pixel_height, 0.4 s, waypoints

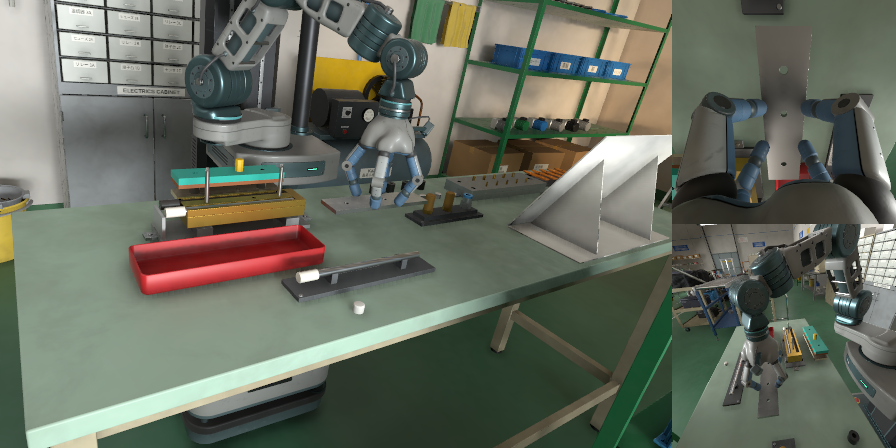R 130 312 898, -1 100 0, -21 0 -98, 67, tips 0 -43 156, 42 0 157, 0 42 157, -43 0 156. Base. Camera 404, 6 40 92, 99 -14 0

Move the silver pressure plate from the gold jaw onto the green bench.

R373220033500500499485t500528490i459500481m500459481r542500481 B500500500
